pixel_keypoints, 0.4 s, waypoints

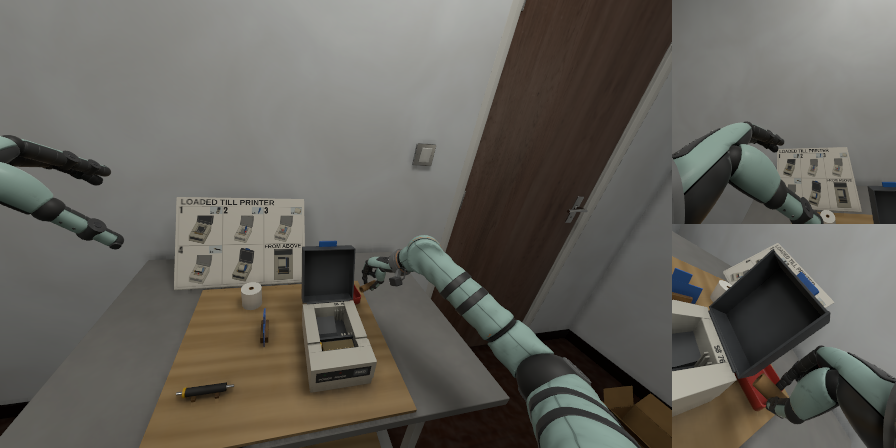R 94 169 698, -21 84 50, -60 -51 61, 4, tips 13 29 104, 14 53 105, 5 37 53. L -230 -21 244, 33 31 89, 56 70 -45, 81, tips 13 10 103, 18 -89 104, 3 -89 105. Base. Camera 1367, 9 -91 -41

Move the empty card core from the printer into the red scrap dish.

R528536619517581618513577605t502510497i501490497m500500500 L087344504275522503260421502 B500500500
